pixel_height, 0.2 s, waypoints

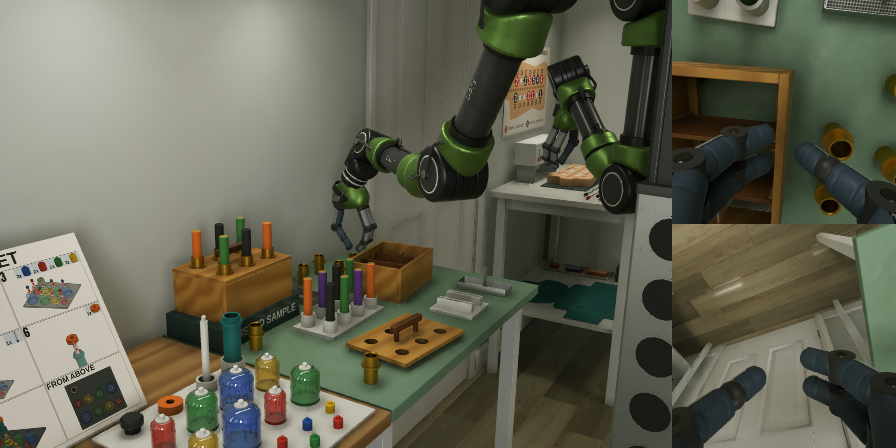R 555 269 1705, -13 96 24, -77 6 -64, 25, tips 0 -22 145, 12 20 146, -12 21 147. L 45 446 1558, 9 99 -5, -86 11 50, 15, tips 0 16 145, 12 -15 147, -12 -15 147. Base. Camera 554, 0 25 97, 100 0 0

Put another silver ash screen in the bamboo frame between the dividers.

R557159285500500500501t500500500i500500500m500500500 L321252099500502501501t500499500i500500500m500500500 B500500500
